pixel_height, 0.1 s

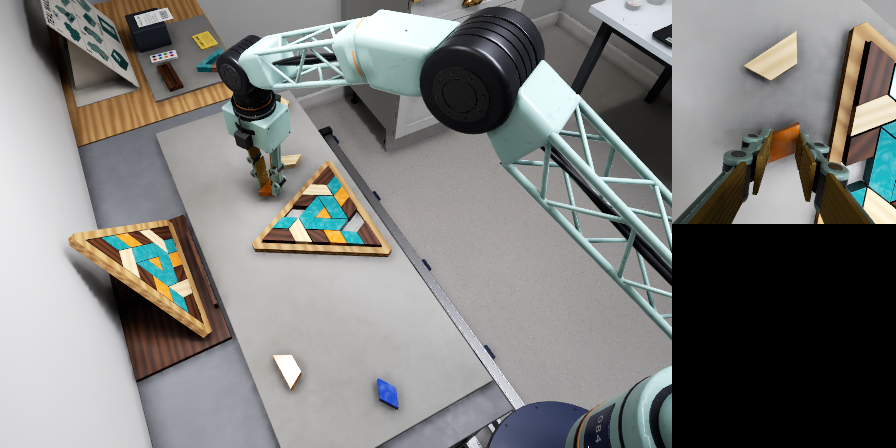R -177 871 753, 0 100 0, 84 0 -54, 32. Base. Camera 926, -1 81 58, 100 1 0

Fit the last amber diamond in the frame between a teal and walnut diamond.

R270177080500500500490
